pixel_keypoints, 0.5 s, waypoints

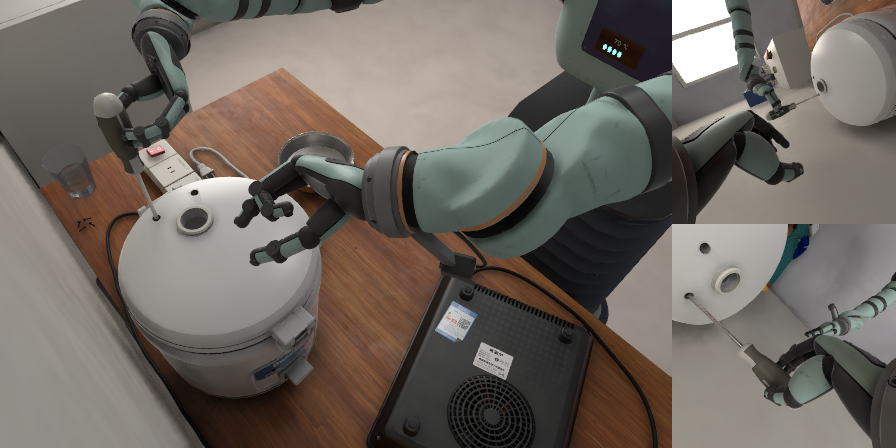R -228 -101 548, -58 71 -41, 82 50 -29, 23, tips 13 20 105, 20 56 105, 5 56 105. L -68 9 429, -81 56 16, 41 74 -54, 15, tips 13 -20 104, 13 -59 105, 5 -37 62. Camera 778, 1 -59 -80

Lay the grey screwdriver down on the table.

R363252490275340485294357493t502518495i499489497m500493497 L534390500424536503411495498t500500500i500500500m500500500
